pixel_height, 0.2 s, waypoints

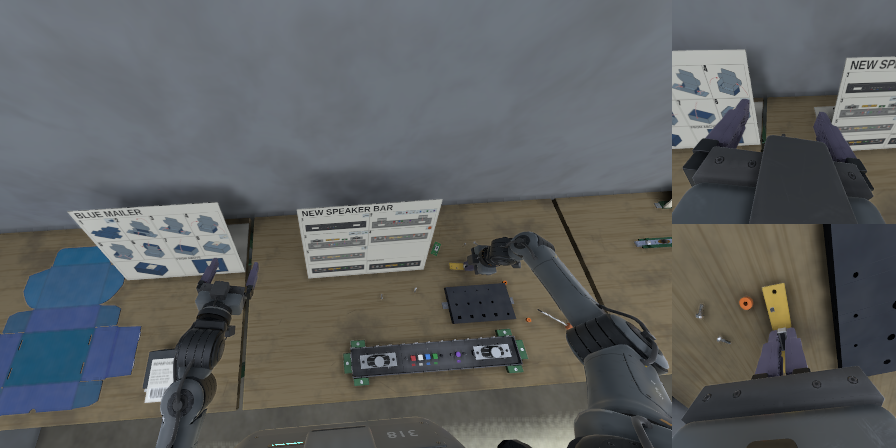R 511 920 199, 0 100 0, -5 0 -100, 11. L -266 634 135, 0 46 89, 99 15 -8, 94. Base. Head -4 68. Camera 946, 0 93 38, 100 0 0

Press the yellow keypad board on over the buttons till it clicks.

R472264059500500500497 L235266312 B500500500
